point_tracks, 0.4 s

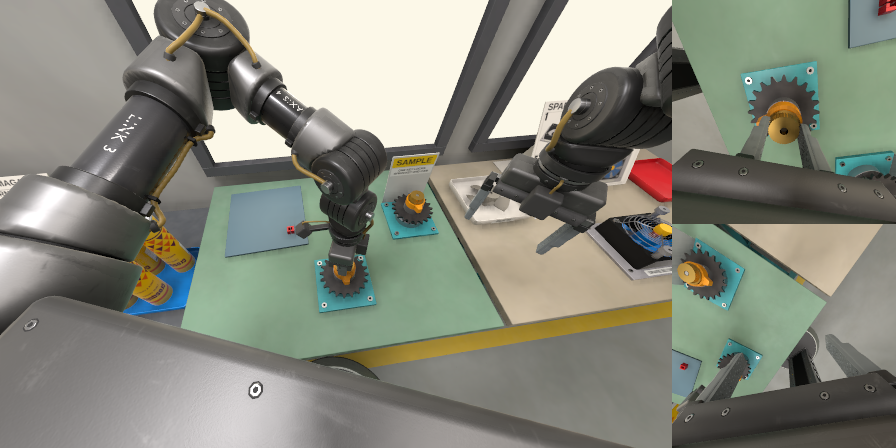R 297 7 407, 0 60 80, 79 49 -37, 110. L 21 91 554, 0 60 80, 24 -78 58, 39. Camera 1436, 0 -60 -80
0: (557.5, 174.4, 0.311)
1: (467.7, 209.7, 0.431)
2: (546.7, 246.8, 0.384)
10: (345.6, 232.6, 0.457)
11: (346.4, 250.5, 0.571)
12: (340.9, 272.4, 0.536)

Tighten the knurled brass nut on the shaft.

0: (557.3, 174.4, 0.311)
1: (467.6, 209.7, 0.431)
2: (546.6, 246.8, 0.383)
10: (345.4, 232.9, 0.457)
11: (348.0, 260.1, 0.555)
12: (339.5, 262.9, 0.551)
